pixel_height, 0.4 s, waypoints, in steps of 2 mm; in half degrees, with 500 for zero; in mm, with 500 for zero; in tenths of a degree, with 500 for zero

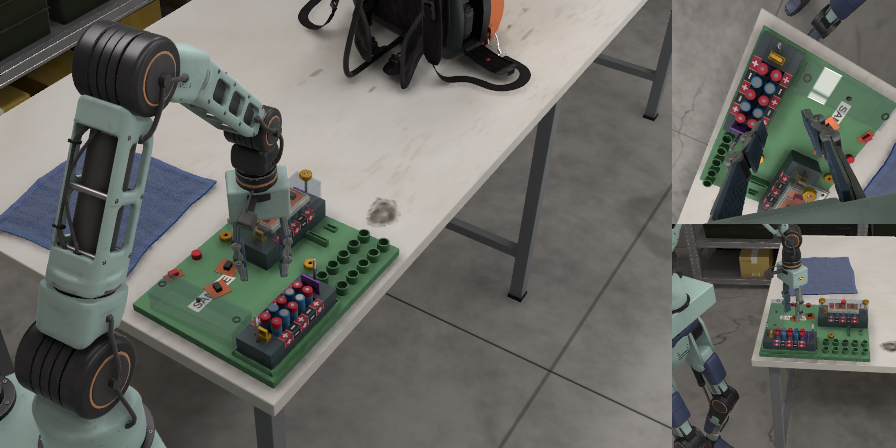R -122 1070 1120, 0 100 -1, -99 0 -15, 53. Base. Camera 2066, 0 66 75, 100 0 0

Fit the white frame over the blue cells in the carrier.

R263240501500448500500 B500500500
